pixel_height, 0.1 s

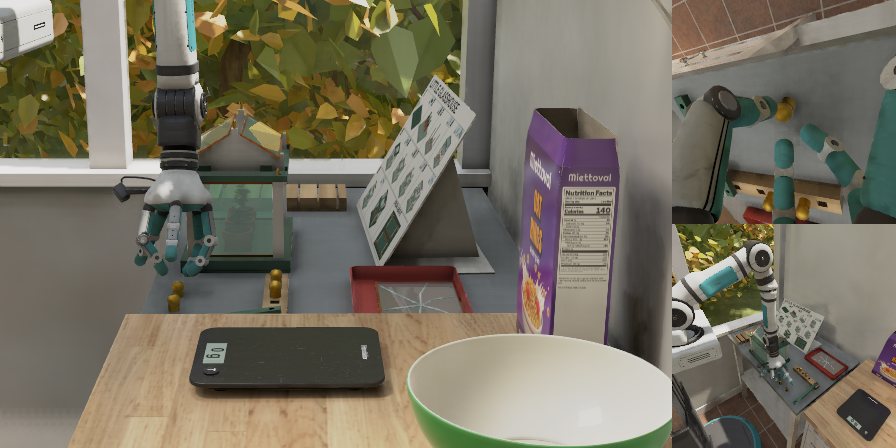R -240 549 1640, 0 94 -34, 93 12 34, 30, tips 0 -23 146, 112 -36 130, 13 18 146, -14 19 147, -113 -37 129. Base. Camera 594, 0 28 96, 100 -1 0

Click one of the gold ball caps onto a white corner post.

R177268042500500500499t500501500i502500499m499499500r501499500l500500500
